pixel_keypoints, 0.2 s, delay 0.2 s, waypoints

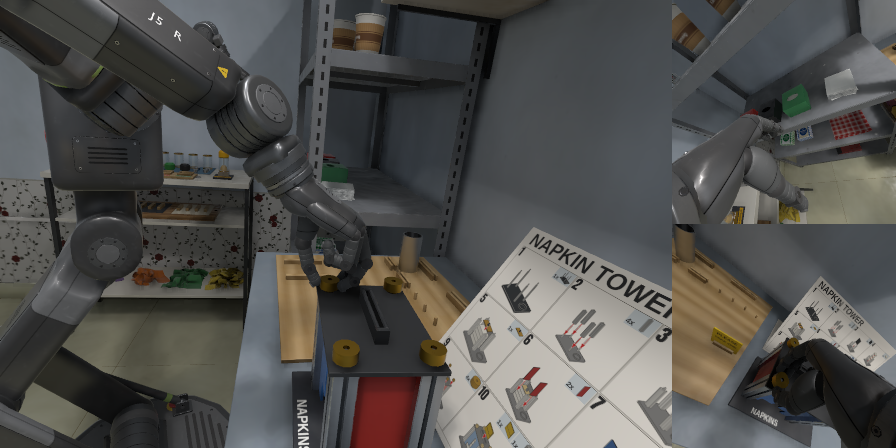R -12 72 475, -10 95 29, 99 6 15, 20, tips 16 32 123, 24 67 125, 6 67 125, -10 40 64, -21 39 58. L -325 -412 1210, -9 95 30, -88 6 -46, 96, tips 15 12 123, 21 -106 124, 4 -106 125, -13 -107 122, -28 -104 102. Base. Camera 399, 9 -95 -30

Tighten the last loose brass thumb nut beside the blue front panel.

R499448498483579497499578500t501521492i498489496m500489495r500500499l501500498 L404261501386315500421320500 B500500500
